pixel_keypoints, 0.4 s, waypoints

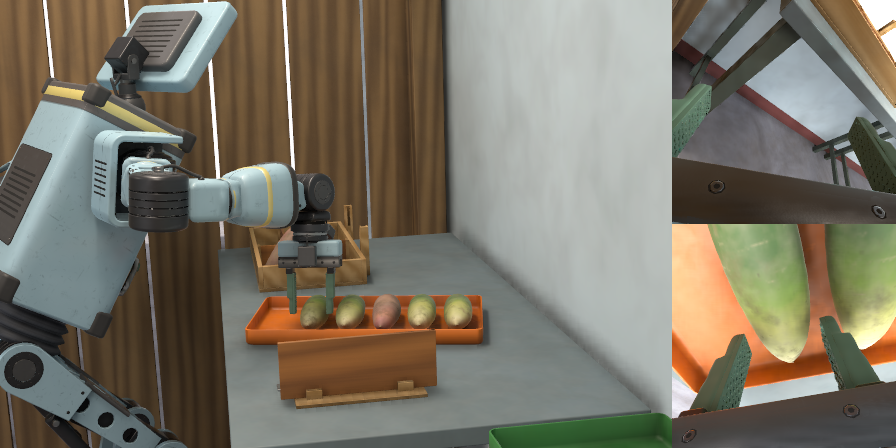R -45 151 1849, 2 100 3, 99 -1 -13, 56. L -508 85 2525, 97 24 -5, 4 -37 -93, 110. Base. Camera 585, -5 -98 -21

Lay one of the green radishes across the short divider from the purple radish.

R473535501454633502495633502 B500500500
